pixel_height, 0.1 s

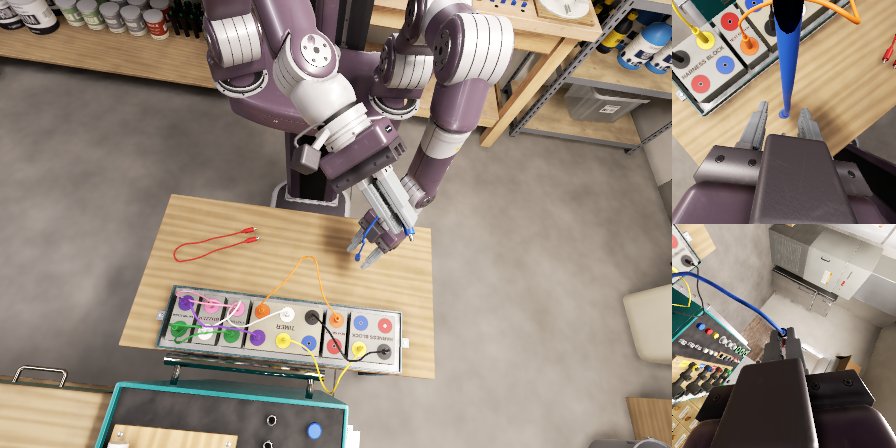R 128 386 189, 60 44 -66, 65 -75 9, 10. L 139 758 269, -40 85 -36, -60 6 80, 44. Base. Camera 873, 10 90 42, 99 -11 0

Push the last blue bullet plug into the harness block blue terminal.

R400218487500500500490 L359254115499500501460 B500500500
